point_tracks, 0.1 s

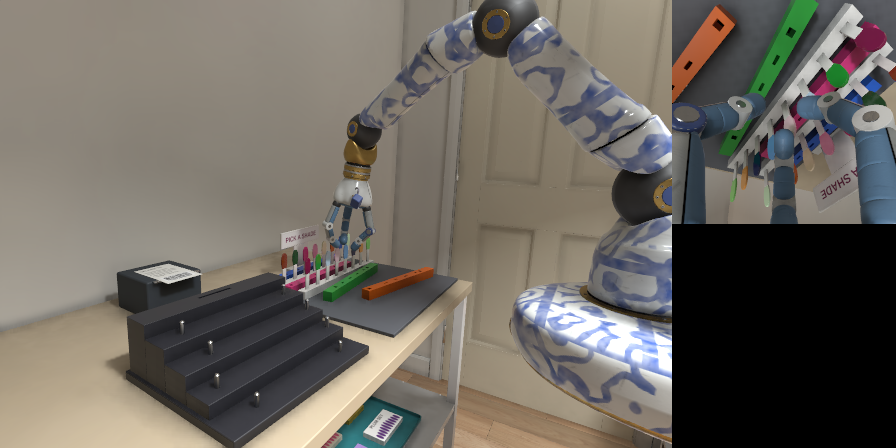R 19 42 919, -16 96 24, -87 -26 42, 28, tips 0 -25 145, 18 10 144, -18 10 144. Base. Camera 325, 3 -98 -18
0: (352.6, 190.0, 0.889)
1: (352.8, 244.4, 0.909)
2: (334.1, 238.6, 0.929)
3: (0.000, -0.025, 0.145)
4: (0.018, 0.010, 0.144)
5: (-0.018, 0.010, 0.144)
base: (0.000, 0.000, 0.000)

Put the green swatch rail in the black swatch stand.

0: (352.9, 192.5, 0.891)
1: (355.8, 247.7, 0.907)
2: (331.3, 239.8, 0.933)
3: (0.000, -0.030, 0.146)
4: (0.026, 0.015, 0.146)
5: (-0.026, 0.015, 0.146)
